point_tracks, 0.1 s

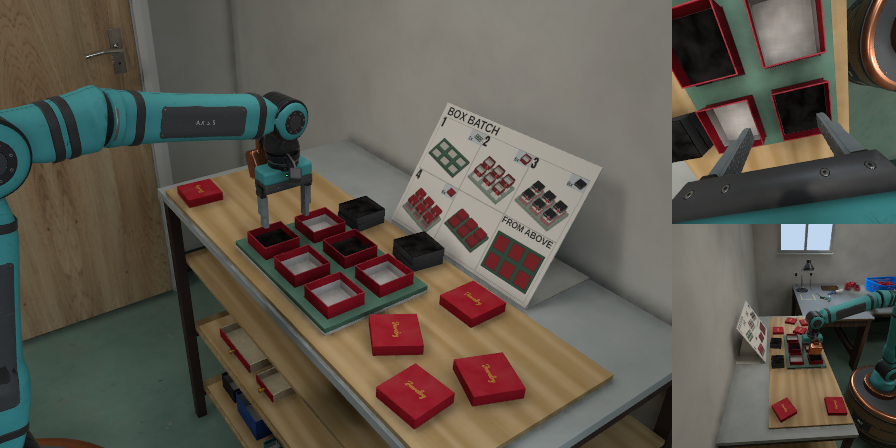R -108 -18 1398, 0 86 50, -83 28 -48, 88. Camera 780, 0 -86 -50
0: (282.3, 163.3, 1.337)
1: (305.8, 207.7, 1.424)
2: (262.0, 221.3, 1.372)

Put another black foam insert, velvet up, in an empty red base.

0: (312.0, 151.2, 1.370)
1: (333.7, 195.4, 1.456)
2: (291.4, 208.3, 1.404)
